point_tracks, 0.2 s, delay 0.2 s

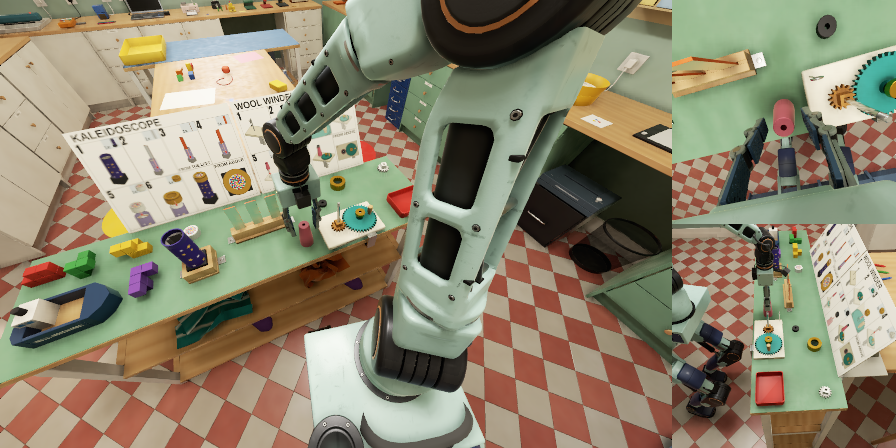R -91 3 635, -1 60 80, 91 -33 25, 58. Camera 1352, 0 -60 -80
0: (297.6, 194.6, 0.539)
1: (289.9, 228.8, 0.625)
2: (315.8, 219.8, 0.645)

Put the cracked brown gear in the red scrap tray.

0: (296.9, 191.8, 0.531)
1: (292.0, 226.0, 0.620)
2: (312.9, 218.6, 0.635)
